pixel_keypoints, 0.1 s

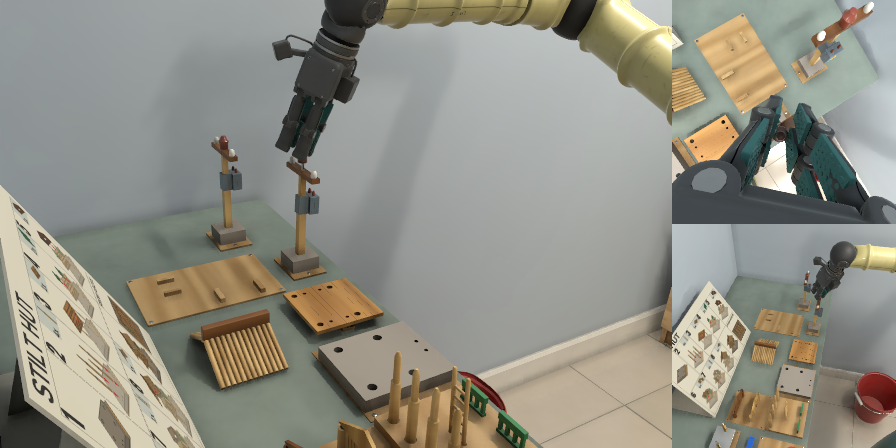R -60 -127 998, -38 80 47, 32 -36 87, 16. Camera 519, 2 -91 -42

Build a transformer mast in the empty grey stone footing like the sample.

R488276501457383509463378494
